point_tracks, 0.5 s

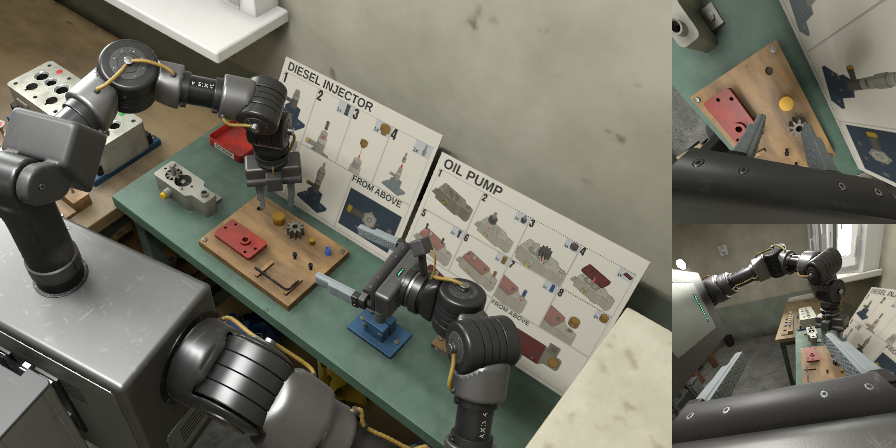R 14 51 1165, -81 -37 44, 57 -63 53, 110. L -126 -49 1516, 0 64 77, 99 -8 7, 50. Camera 1191, -1 -67 -74
0: (407.2, 284.8, 1.111)
1: (320.3, 281.2, 1.130)
2: (365.8, 229.2, 1.199)
10: (271.6, 159.7, 1.424)
11: (292.1, 198.5, 1.519)
12: (259.0, 201.2, 1.514)

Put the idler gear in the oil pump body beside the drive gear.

0: (407.4, 284.7, 1.111)
1: (320.5, 281.1, 1.131)
2: (366.0, 229.2, 1.199)
10: (289.7, 176.6, 1.438)
11: (309.2, 215.0, 1.531)
12: (276.5, 219.0, 1.524)
